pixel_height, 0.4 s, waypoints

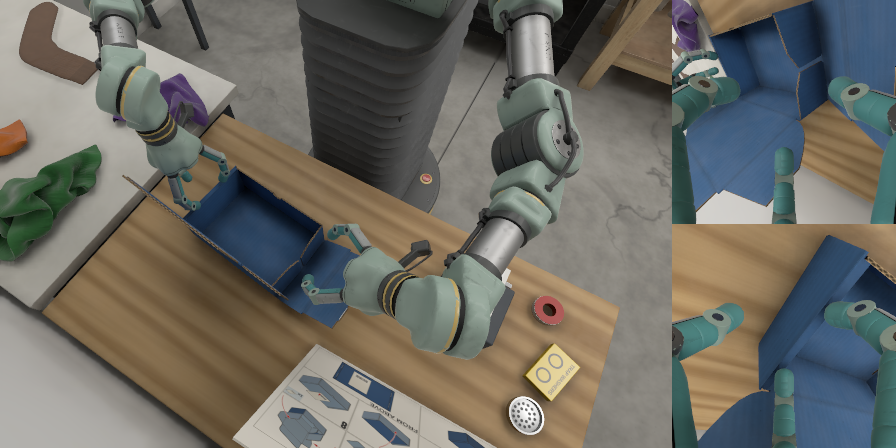R -279 641 388, 11 99 -8, 80 -14 -58, 69, tips 0 -43 147, 38 21 147, -36 21 146. L -12 573 199, -54 68 49, 70 69 -20, 76, tips 0 46 147, 39 -23 146, -40 -23 146. Base. Camera 731, -1 90 43, 100 1 0

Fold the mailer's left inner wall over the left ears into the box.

R203190066502501503507t500500500i495505501m489504503 L350279154467515494501t500500499i500500500m500499500 B500500500
